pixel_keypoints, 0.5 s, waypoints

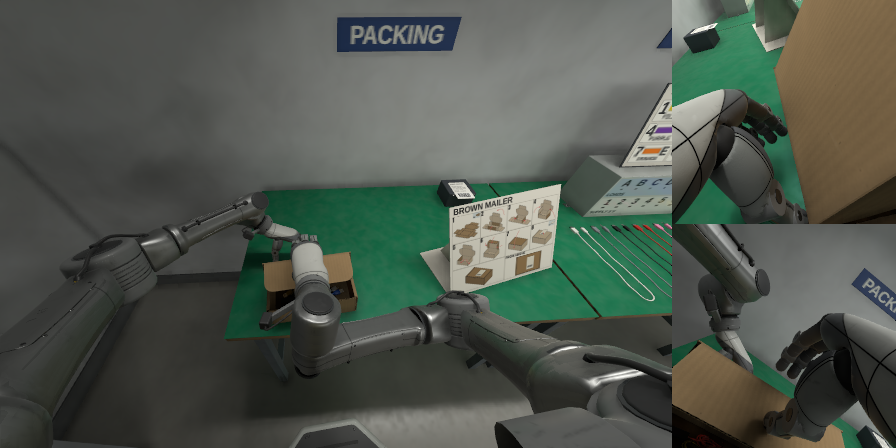R -81 98 607, -8 23 97, -13 -97 21, 48, tips 13 19 134, 25 83 135, 6 83 135, -11 84 131. L -145 126 820, 10 89 43, -95 21 -21, 86, tips 10 0 134, 24 -102 135, 6 -102 135, -12 -102 131. Base. Head -8 45. Camera 1532, 0 -71 -71

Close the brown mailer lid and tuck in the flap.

R468595520470600533467557509t500499500i500499500r500500500 L449507500442559501469549499t500499500i500500500m500500500r500500500 B500500500
